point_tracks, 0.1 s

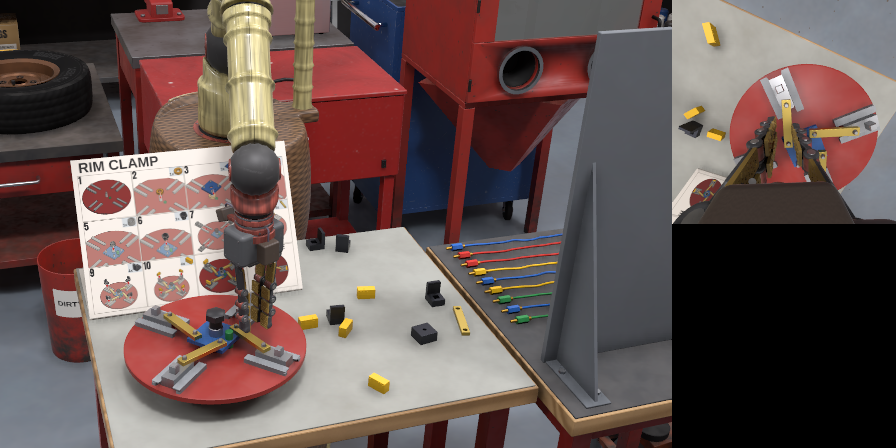R -141 159 1656, -5 88 47, -72 29 -62, 23. Base. Camera 1041, 4 -88 -47
0: (252.7, 255.0, 1.599)
1: (261.9, 311.5, 1.669)
2: (242.1, 320.5, 1.642)
base: (0.000, 0.000, 0.000)

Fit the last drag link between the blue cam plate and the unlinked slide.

0: (277.6, 246.9, 1.615)
1: (288.3, 302.6, 1.687)
2: (264.0, 312.4, 1.656)
